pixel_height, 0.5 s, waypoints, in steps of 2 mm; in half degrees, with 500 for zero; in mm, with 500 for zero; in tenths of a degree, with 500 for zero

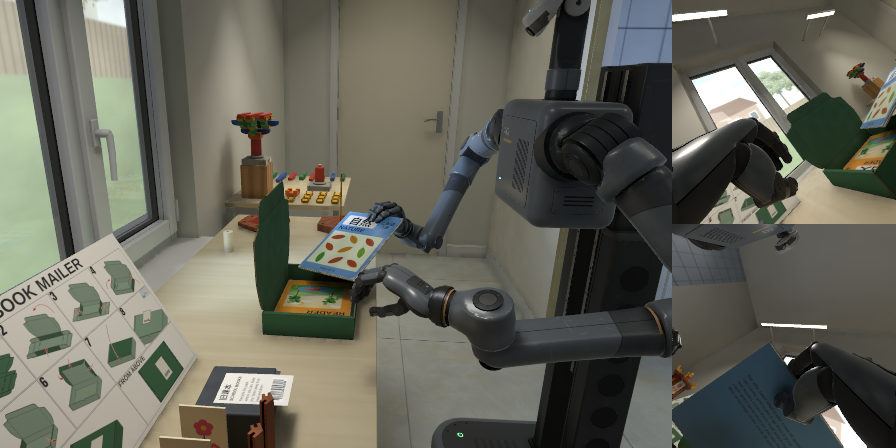R 122 372 1246, -76 7 -64, 4 -99 -16, 0, tips 17 40 122, 24 58 125, 6 56 125, -13 55 121. L 68 374 755, -63 64 44, 52 77 -37, 20, tips 17 -29 123, 25 -65 125, 6 -65 124, -14 -65 121. Base. Camera 1242, 0 29 96, 100 -1 0

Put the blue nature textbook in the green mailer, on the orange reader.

R329228440514434504499t502526488i498474487m500487492r501494497 L370300434500500500501t500500500i500500501m500500500r500500500 B500500500
